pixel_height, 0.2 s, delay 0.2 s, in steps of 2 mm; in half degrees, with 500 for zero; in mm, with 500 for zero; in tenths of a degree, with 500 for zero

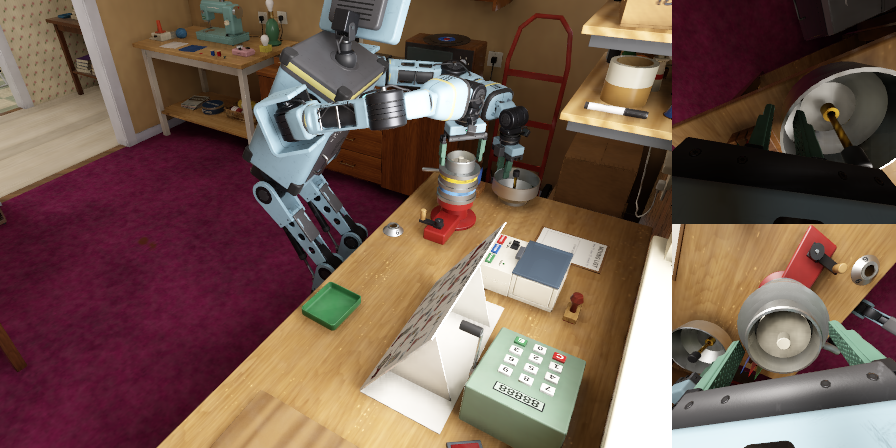R 364 704 1320, 0 100 0, -98 0 -18, 110. L 570 858 1494, 0 100 0, 35 0 -94, 26. Base. Camera 1687, -2 58 81, 100 3 0

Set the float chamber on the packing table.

R459159488500500500500 L502172414 B500500500
